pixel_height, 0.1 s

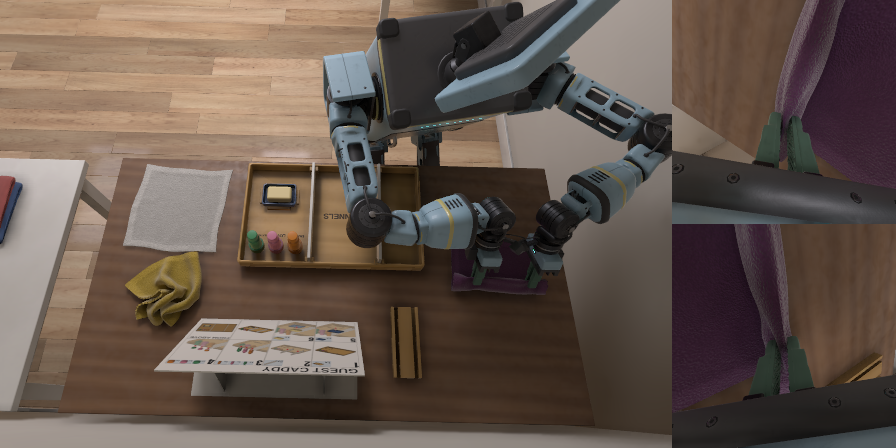R 389 1096 311, -1 87 -49, -1 -49 -87, 10. L 534 1093 303, -1 87 -49, 2 49 87, 9. Base. Camera 1157, 1 92 39, 100 -1 0

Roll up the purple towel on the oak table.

R476280060486500501496 L531284062484499500497 B500500500
